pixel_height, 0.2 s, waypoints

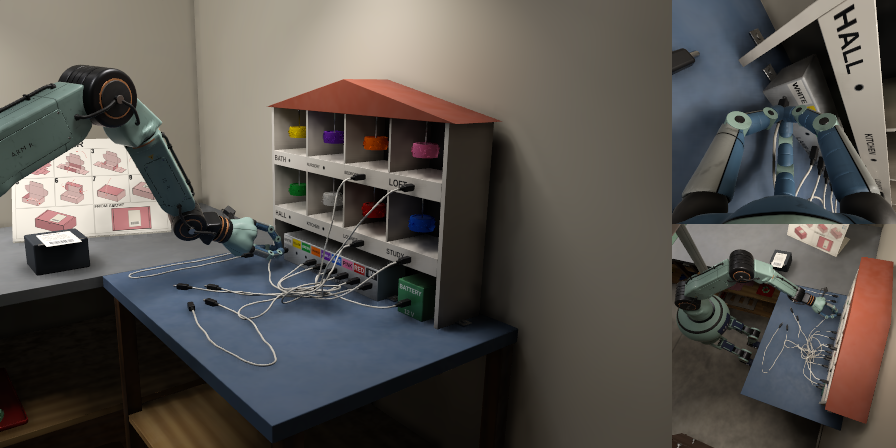R -141 410 1394, 72 41 55, 69 -46 -56, 0, tips 0 -7 145, 3 2 145, -10 8 147. Base. Camera 454, 0 24 97, 100 -1 0

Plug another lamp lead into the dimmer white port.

R280245044501500499500t500504499i497497498m509493495
